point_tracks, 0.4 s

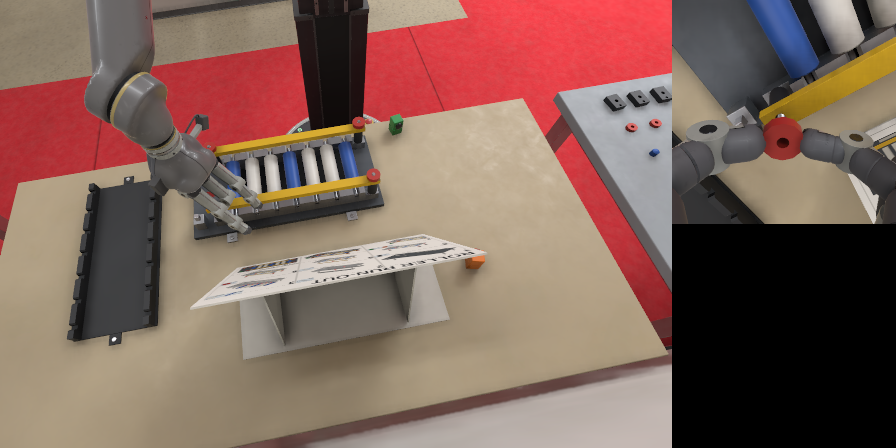R -263 -48 740, 9 45 89, 92 30 -25, 22, tips 0 -25 157, 30 94 176, 0 21 159, -30 102 174. Base. Camera 1594, -3 -44 -90
0: (180.7, 165.1, 0.633)
1: (199.6, 196.8, 0.745)
2: (216.5, 202.6, 0.735)
3: (0.000, -0.025, 0.157)
4: (0.030, 0.094, 0.176)
5: (0.000, 0.021, 0.159)
6: (-0.030, 0.102, 0.174)
base: (0.000, 0.000, 0.000)

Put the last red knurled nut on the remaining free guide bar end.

0: (183.2, 168.4, 0.641)
1: (204.5, 200.3, 0.751)
2: (215.1, 204.0, 0.744)
3: (0.000, -0.016, 0.154)
5: (0.000, 0.007, 0.152)
6: (-0.030, 0.109, 0.169)
